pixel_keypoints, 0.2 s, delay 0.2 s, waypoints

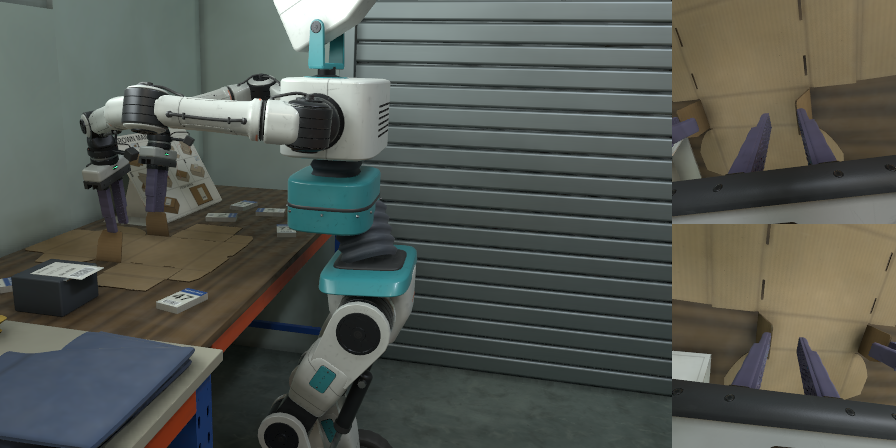R -506 -45 1680, -8 100 4, -22 2 -98, 39. L -549 -2 1509, 1 89 45, -23 44 -87, 39. Base. Camera 483, 3 -97 -25

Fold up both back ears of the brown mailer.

R320443503319508490307501485 L279465517286533531299508529 B500500500
